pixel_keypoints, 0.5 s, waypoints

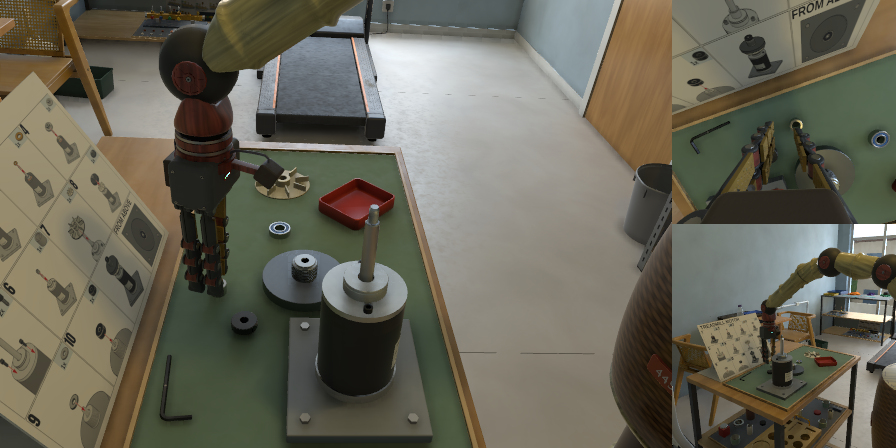R -163 61 768, -7 82 57, 24 -54 81, 31. Base. Camera 568, 6 -82 -57

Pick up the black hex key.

R337552356325681383361667354 B500500500
